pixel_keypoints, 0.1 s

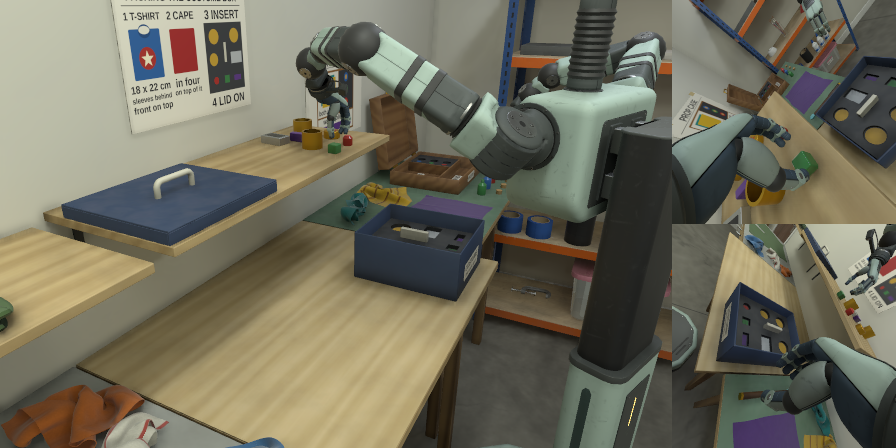R 467 -183 1492, 0 92 39, -93 14 -33, 35, tips 12 15 104, 17 63 106, 3 63 105, -11 64 102. L 4 -235 1324, 0 92 39, -51 34 -79, 44, tips 13 -11 104, 19 -68 105, 5 -68 105, -8 -34 55. Base. Camera 693, 0 -92 -39

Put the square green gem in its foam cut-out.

R665341500668402500652405500t500500500i500500500m500500500r500500500 L498292504490368501505360506t500500500i500501500m500500500r500500500 B500500500
